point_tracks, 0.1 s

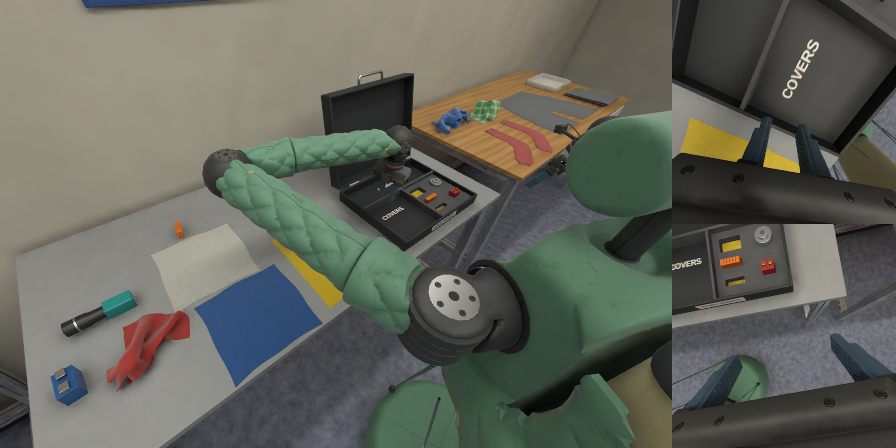R 662 -155 981, -32 43 84, 73 -44 51, 110. L 179 -101 1048, -4 72 69, 81 43 -40, 31. Base. Camera 772, 4 -72 -69
0: (573.5, 152.7, 0.880)
1: (529.2, 183.3, 0.948)
2: (544.6, 168.8, 1.014)
10: (392.2, 164.8, 0.965)
11: (392.7, 197.0, 1.038)
12: (379.9, 191.2, 1.058)
base: (0.000, 0.000, 0.000)

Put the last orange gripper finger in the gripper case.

0: (573.4, 152.5, 0.880)
1: (529.1, 183.2, 0.948)
2: (544.5, 168.7, 1.014)
10: (377.6, 168.2, 0.944)
11: (379.7, 200.9, 1.017)
12: (365.7, 194.9, 1.037)
